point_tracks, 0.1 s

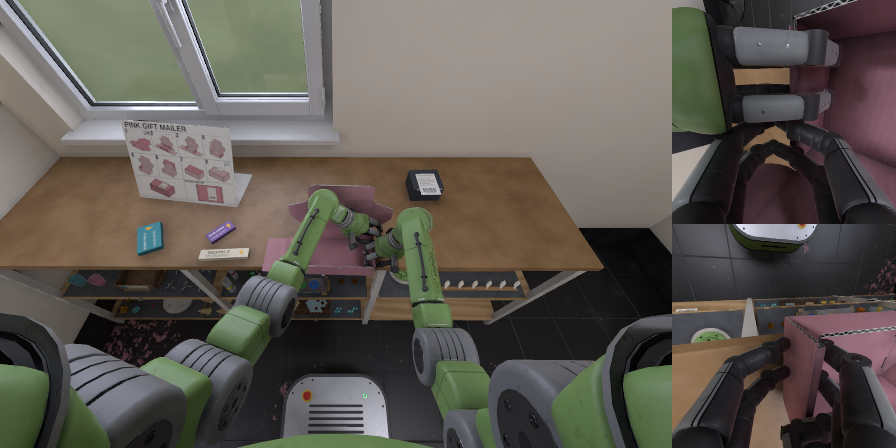R 135 123 864, -27 50 82, -96 -15 -23, 8, tips 19 0 145, 18 24 146, -18 23 146, -18 0 145. L 131 46 859, 66 39 64, -75 33 58, 0, tips 19 -4 142, 18 -12 147, -18 -12 148, -18 -5 141. Base. Head 0 54. Camera 1605, 0 -58 -81
0: (390.9, 244.1, 0.766)
1: (378.6, 259.9, 0.867)
2: (371.0, 259.0, 0.861)
3: (0.019, 0.000, 0.145)
4: (0.018, 0.024, 0.146)
5: (-0.018, 0.023, 0.146)
6: (-0.018, 0.000, 0.145)
10: (351.8, 222.7, 0.783)
11: (371.6, 237.7, 0.865)
12: (376.6, 235.9, 0.853)
13: (0.019, -0.004, 0.142)
14: (0.018, -0.012, 0.147)
15: (-0.018, -0.012, 0.148)
16: (-0.018, -0.005, 0.141)
base: (0.000, 0.000, 0.000)
head: (0.001, 0.949)

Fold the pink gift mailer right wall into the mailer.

0: (390.9, 243.6, 0.767)
1: (378.8, 259.5, 0.869)
2: (370.9, 258.5, 0.862)
3: (0.019, -0.001, 0.145)
4: (0.018, 0.025, 0.146)
5: (-0.018, 0.024, 0.146)
6: (-0.018, -0.001, 0.145)
10: (350.5, 226.3, 0.797)
11: (369.8, 241.3, 0.879)
12: (374.7, 239.6, 0.867)
13: (0.019, -0.019, 0.132)
14: (0.018, 0.029, 0.121)
15: (-0.018, 0.030, 0.121)
16: (-0.018, -0.027, 0.124)
